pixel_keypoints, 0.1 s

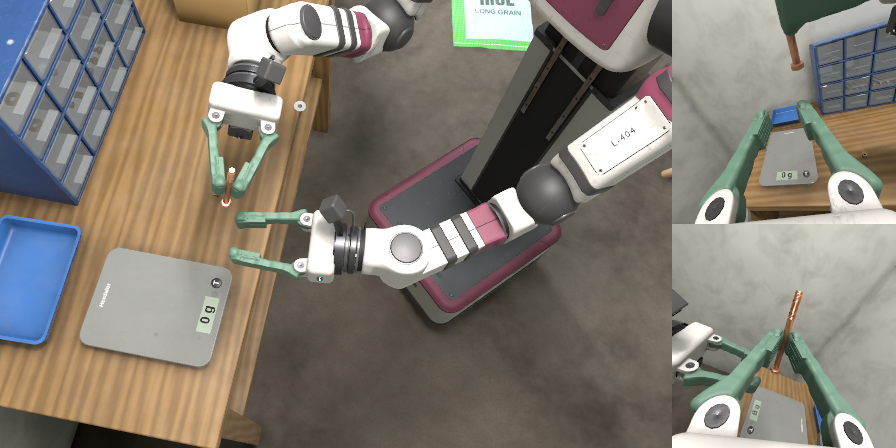R -126 -48 690, -12 92 -36, -96 -20 -18, 5. L -120 19 764, -99 -10 1, 10 -92 38, 32. Camera 1722, 3 -37 -93

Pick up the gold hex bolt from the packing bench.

R411342508403470501386467507 L498534500411493500405548500
